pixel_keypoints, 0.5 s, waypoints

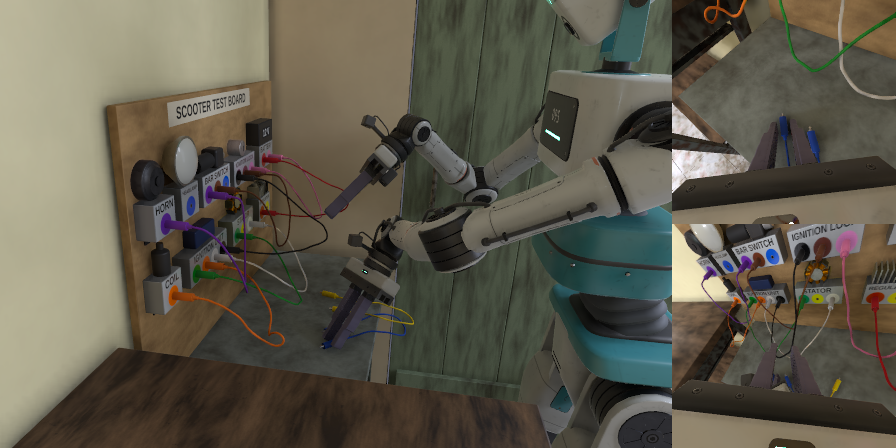R -8 -28 1076, -70 70 -13, -8 10 99, 26. L -5 238 1039, -53 84 -7, -55 -28 79, 23. Base. Camera 1320, 3 -94 -33

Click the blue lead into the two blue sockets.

R534432501497489501494491501 L528593494494663490499670507 B500500500
